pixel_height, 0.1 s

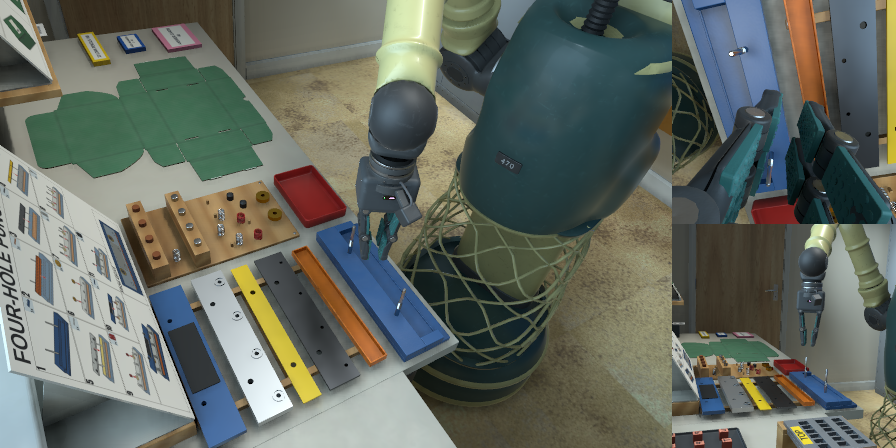R 121 576 548, 0 100 0, -100 0 -5, 16. Base. Camera 756, 8 70 71, 99 -11 0

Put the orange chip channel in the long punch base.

R367245165500485500500 B500500500
